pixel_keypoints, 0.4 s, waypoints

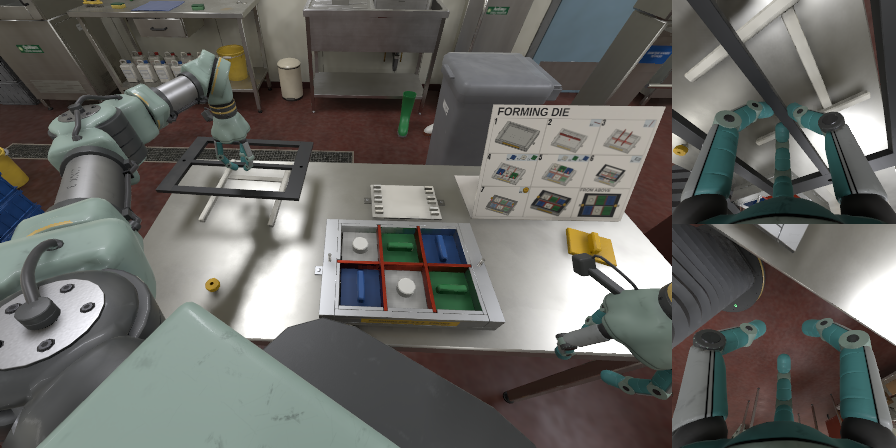R 366 187 392, 0 64 77, 100 4 -3, 48, tips 0 -32 146, 28 16 147, -28 16 147. L -269 -174 773, 0 64 77, 10 -77 64, 18, tips 0 12 148, 16 -12 148, -16 -12 147. Base. Head 31 50. Camera 591, 0 -64 -77

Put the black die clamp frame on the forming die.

R826646500t500500500i500500500m500500500 L396351489410406484407413496t500477487i496514495m504515495 B500500500 E499500
